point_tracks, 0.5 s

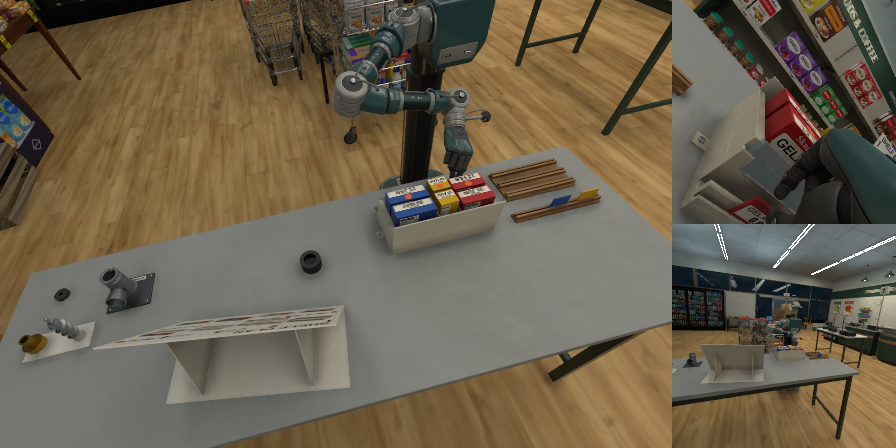R 357 -144 973, -12 89 44, 7 45 -89, 2, tips 14 35 124, 16 59 125, 7 44 65, -10 42 58, -22 41 52. Base. Camera 1603, -11 -62 -78
0: (465.6, 134.8, 0.919)
1: (452.2, 173.9, 0.982)
2: (455.1, 176.2, 0.963)
3: (0.014, 0.035, 0.124)
4: (0.016, 0.059, 0.125)
5: (0.007, 0.044, 0.065)
6: (-0.010, 0.042, 0.058)
7: (-0.022, 0.041, 0.052)
base: (0.000, 0.000, 0.000)

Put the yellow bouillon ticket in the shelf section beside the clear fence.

0: (497.6, 114.3, 0.922)
1: (487.3, 154.5, 0.989)
2: (491.2, 156.7, 0.968)
3: (0.015, 0.032, 0.125)
4: (0.015, 0.060, 0.125)
5: (0.007, 0.042, 0.073)
6: (-0.010, 0.041, 0.064)
7: (-0.021, 0.039, 0.058)
